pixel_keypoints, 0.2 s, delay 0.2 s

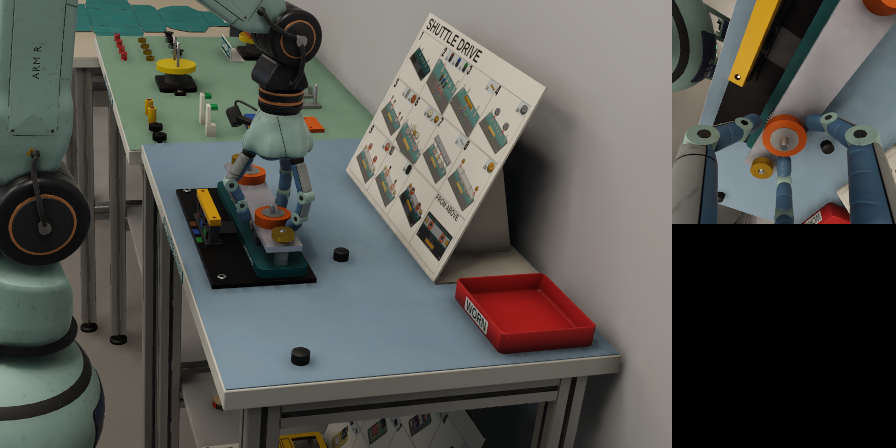R -87 -15 1431, -9 92 38, 96 -3 29, 58, tips 0 -37 146, 32 18 146, -32 19 146. Base. Camera 639, 8 -91 -40

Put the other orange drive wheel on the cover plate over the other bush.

R442345496408470496465469497t500499500i502501500m499500500
